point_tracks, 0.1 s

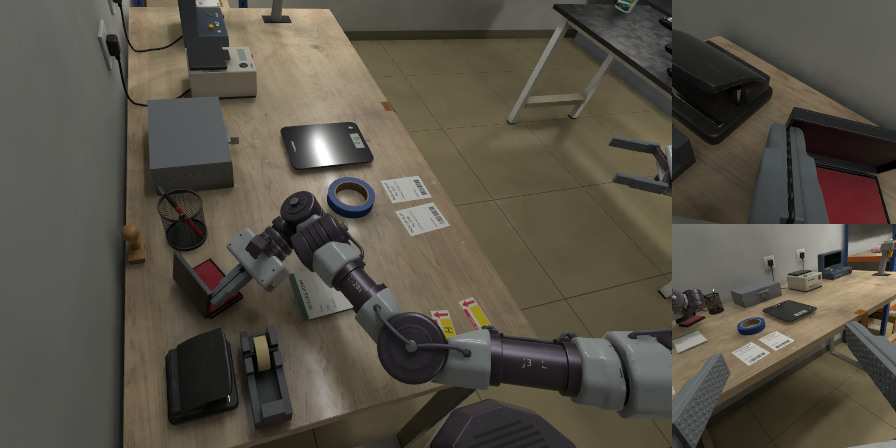R 599 -136 864, -95 -25 18, 31 -76 57, 104. L -219 139 702, -72 67 -18, -68 -61 40, 1. Camera 701, 13 -64 -76
0: (680.8, 171.7, 0.842)
1: (620.7, 179.1, 0.828)
2: (616.0, 139.6, 0.899)
10: (260.3, 256.0, 0.724)
11: (204.6, 299.8, 0.707)
12: (211.4, 308.2, 0.698)

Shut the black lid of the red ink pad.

0: (680.8, 171.8, 0.842)
1: (620.7, 179.2, 0.828)
2: (616.0, 139.6, 0.898)
10: (265.4, 257.6, 0.742)
11: (207.9, 297.9, 0.710)
12: (214.4, 305.9, 0.702)
